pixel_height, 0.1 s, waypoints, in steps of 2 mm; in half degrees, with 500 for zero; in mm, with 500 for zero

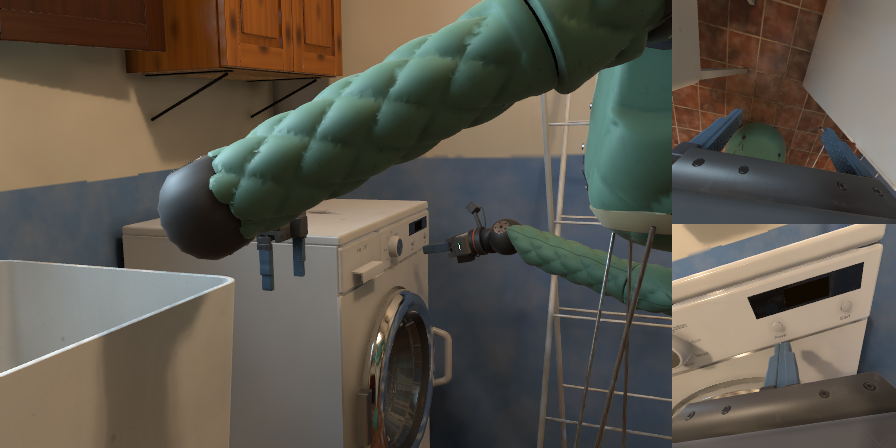R 226 347 1829, -85 21 48, 50 2 87, 0. L -103 293 1313, 0 100 0, 41 0 91, 110. Camera 1091, 0 15 99, 100 3 0

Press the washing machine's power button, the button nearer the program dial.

R425243379504500507500 L283275400500500500500
